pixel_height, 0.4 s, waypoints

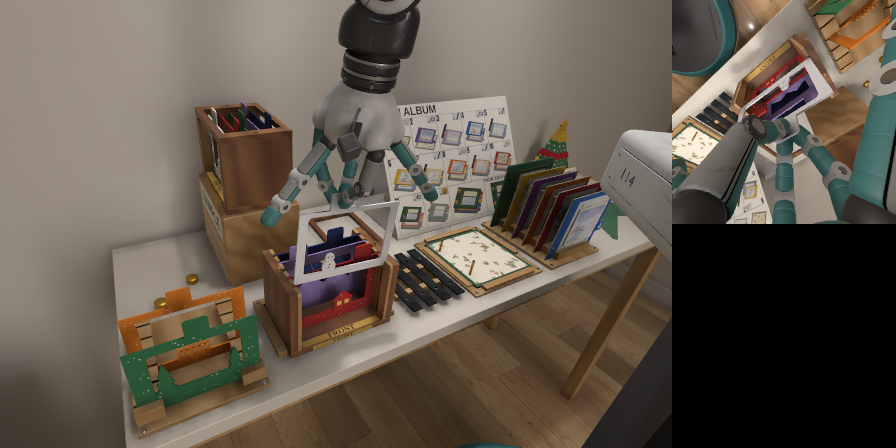R 22 232 447, -11 99 10, -44 -14 89, 3, tips 0 -3 145, 113 -37 129, 7 10 147, -7 11 147, -113 -37 129. Camera 486, 3 52 85, 100 -5 0

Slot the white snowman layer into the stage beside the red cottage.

R333235198502500494497t500508495i500500500m497494496r502496498l500500500
